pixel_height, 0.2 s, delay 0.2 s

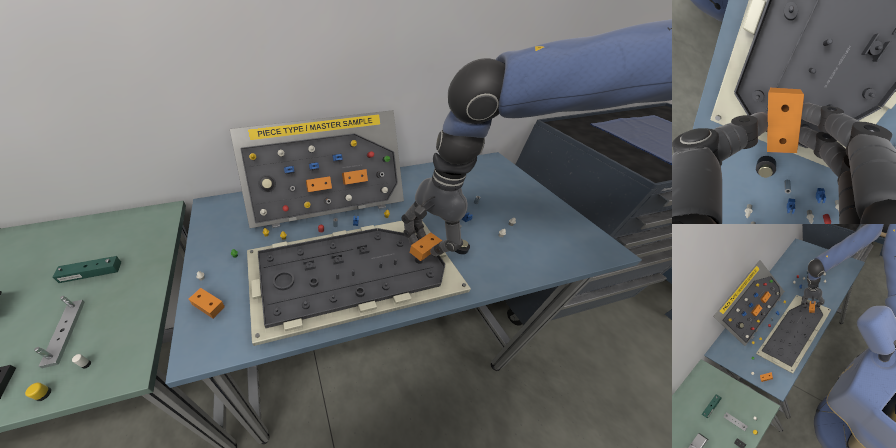R 218 513 481, -1 100 2, -61 -2 79, 30, tips 0 -27 176, 15 26 178, -15 26 178. Head -2 43. Camera 595, 0 68 73, 100 0 0

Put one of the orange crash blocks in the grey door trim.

R396244081500531502485t500519493i500486496m500486496
